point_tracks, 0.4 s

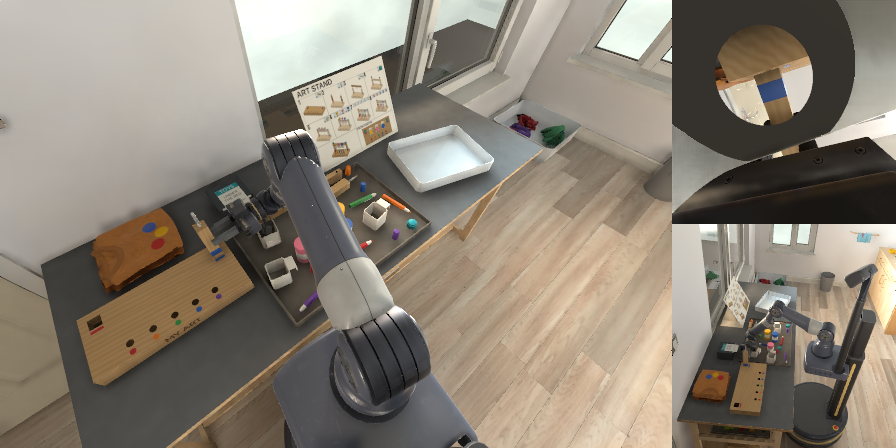R -340 35 810, -78 55 -30, 63 63 -47, 29. Base. Camera 784, 0 -60 -80
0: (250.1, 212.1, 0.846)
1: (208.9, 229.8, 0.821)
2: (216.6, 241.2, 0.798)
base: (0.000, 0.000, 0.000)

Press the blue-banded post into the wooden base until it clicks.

0: (250.1, 212.2, 0.846)
1: (207.8, 228.2, 0.824)
2: (217.8, 243.1, 0.794)
